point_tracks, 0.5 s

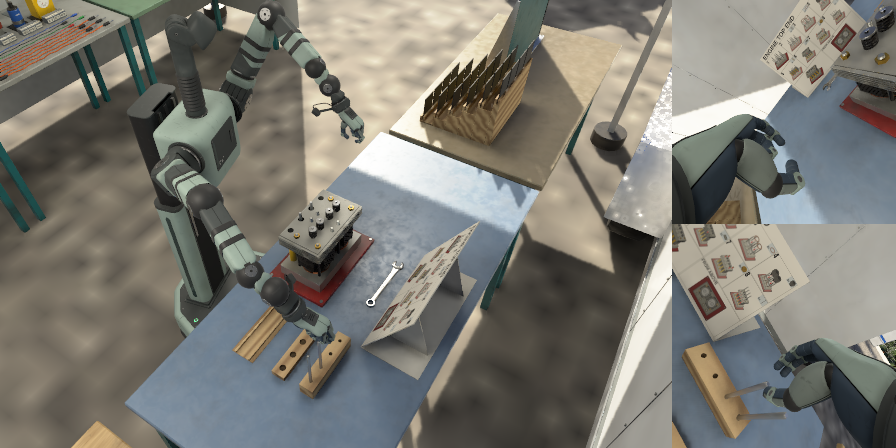R -44 293 1386, 4 68 73, 95 20 -24, 24, tips 13 21 104, 20 57 105, 5 57 105, -8 34 56. L 55 -283 1814, 2 68 74, -82 -41 40, 14, tips 14 -21 90, 14 -59 91, 5 -36 62, -8 -34 56. Base. Camera 1428, -1 -68 -74
0: (315.1, 309.4, 1.299)
1: (310.3, 333.2, 1.392)
2: (326.1, 337.4, 1.381)
3: (0.013, 0.021, 0.104)
4: (0.020, 0.057, 0.105)
5: (0.005, 0.057, 0.105)
6: (-0.008, 0.034, 0.056)
10: (351.3, 110.7, 1.726)
11: (347.0, 138.2, 1.821)
12: (355.2, 141.7, 1.807)
13: (0.014, -0.021, 0.090)
14: (0.014, -0.059, 0.091)
15: (0.005, -0.036, 0.062)
16: (-0.008, -0.034, 0.056)
base: (0.000, 0.000, 0.000)

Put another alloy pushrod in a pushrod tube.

0: (315.0, 312.0, 1.308)
1: (310.1, 335.4, 1.401)
2: (326.0, 339.7, 1.391)
5: (0.005, 0.058, 0.105)
14: (0.014, -0.058, 0.092)
